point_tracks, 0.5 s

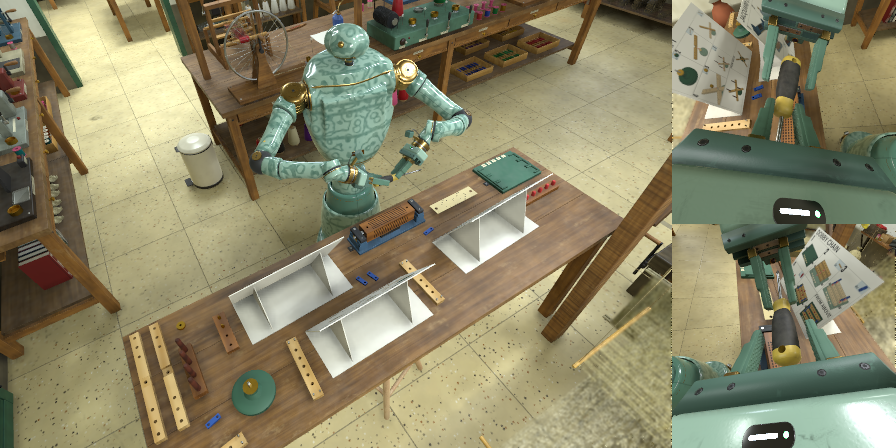R 175 -166 1479, 91 11 40, 33 39 -86, 58. L 231 -192 1488, -64 76 8, -34 -38 86, 26. Base. Camera 1279, -6 -67 -74
0: (353.0, 174.0, 1.431)
1: (376.9, 176.2, 1.513)
2: (385.8, 182.2, 1.445)
10: (416.4, 148.3, 1.478)
11: (392.8, 171.2, 1.508)
12: (398.5, 174.4, 1.468)
base: (0.000, 0.000, 0.000)

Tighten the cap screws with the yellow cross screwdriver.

0: (353.7, 174.0, 1.432)
1: (379.7, 177.7, 1.497)
2: (384.1, 180.7, 1.464)
10: (416.3, 148.3, 1.478)
11: (393.7, 171.7, 1.501)
12: (397.4, 173.7, 1.475)
